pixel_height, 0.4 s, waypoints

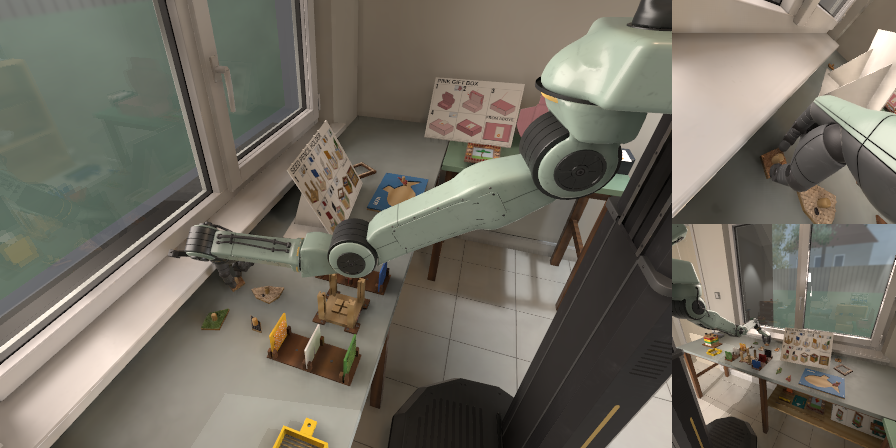R -304 749 775, 0 100 0, 19 0 98, 12, tips 19 34 149, 21 78 151, 8 52 89, -14 48 80. Base. Camera 779, -1 59 81, 100 2 0

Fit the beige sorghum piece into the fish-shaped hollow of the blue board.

R235276031500500500490t500506500i500490500m500500500r500500500 B500500500
